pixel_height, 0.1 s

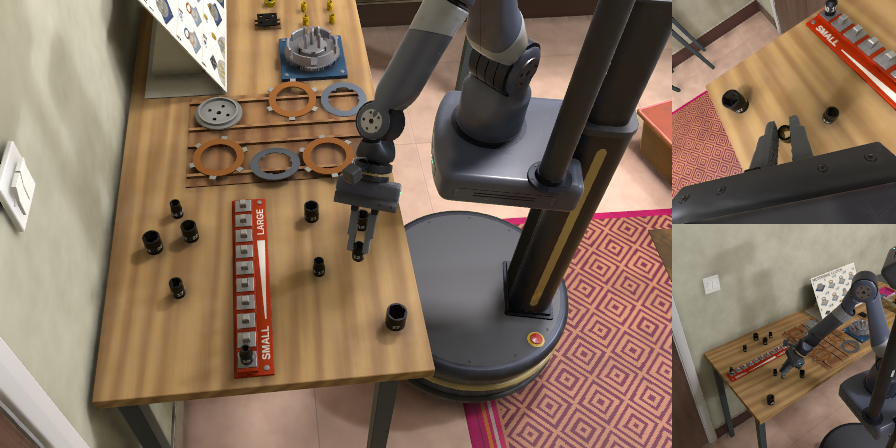R 52 957 705, -15 77 -62, -97 -1 23, 17. Base. Camera 1045, 1 79 62, 100 -1 0

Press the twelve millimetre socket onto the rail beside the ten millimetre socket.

R337256092500490500484 B500500500
